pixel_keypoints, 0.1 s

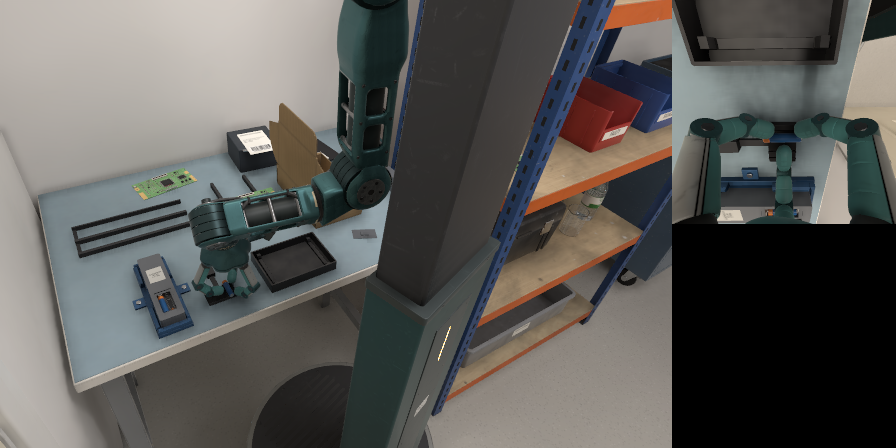R -218 135 951, -7 77 64, 1 64 -77, 27, tips 0 -21 137, 19 11 137, -19 11 137. Base. Camera 1555, 7 -77 -64

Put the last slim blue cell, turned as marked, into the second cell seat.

R389532500396586496393606505t500505500i495497500m505497500 B500500500
